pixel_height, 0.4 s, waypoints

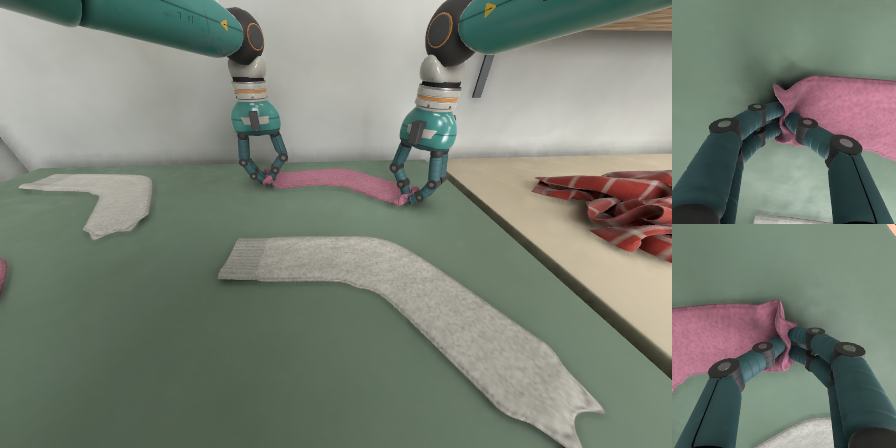R 143 201 389, -5 100 4, 71 6 -70, 2, tips 0 -7 145, 12 12 146, -12 11 147. L -154 200 469, 0 100 0, 97 0 23, 1, tips 0 10 146, 12 -8 147, -12 -9 147. Base. Head 9 36. Camera 359, 0 58 81, 100 0 0

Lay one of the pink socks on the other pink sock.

R410182176500500500498t500506500i500493500m500492500 L264165178500500500499t500491498i500508498m500509498 B500500500
